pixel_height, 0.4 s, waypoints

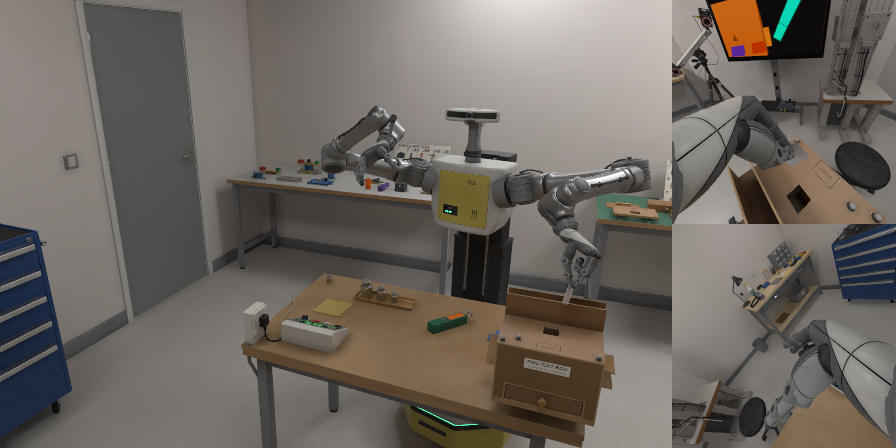R 136 354 1583, 22 46 -86, -96 23 -13, 104, tips 9 -10 133, 25 112 135, 7 113 135, -11 113 131. L 613 569 1186, -33 87 -37, -71 3 71, 0, tips 17 -44 134, 18 -56 135, 7 -48 68, -11 -47 60. Base. Camera 962, 0 32 95, 100 1 0

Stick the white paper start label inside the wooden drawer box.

R379171608500500500500i500500500r500500500 L565307346521469463500t501490497i502509496m500500500r500500500 B500500500
